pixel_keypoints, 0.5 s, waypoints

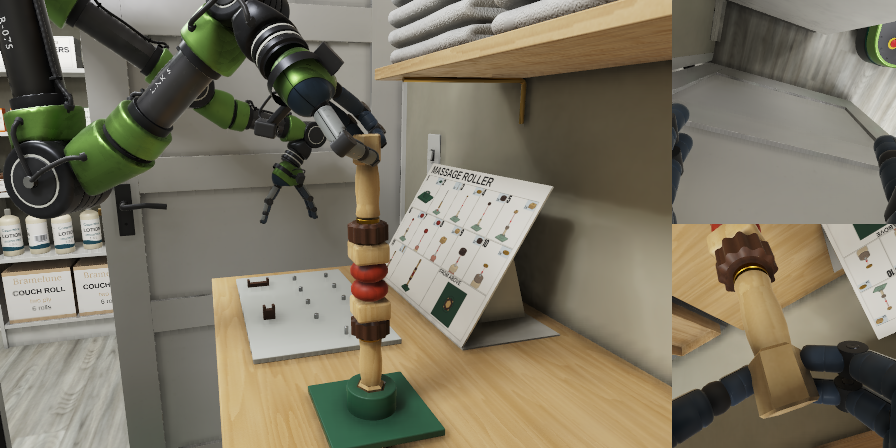R 48 -77 556, 71 66 25, 11 -45 89, 23, tips 0 -22 129, 12 18 130, -12 16 129. L -132 -23 1352, 1 98 22, -89 11 -45, 126, tips 0 75 145, 12 -74 147, -12 -74 147. Base. Camera 378, -1 -98 -22

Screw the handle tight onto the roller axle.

R465285507538406503541391495t500499500i500501500m500501500 L451423500428490500476482500 B500500500
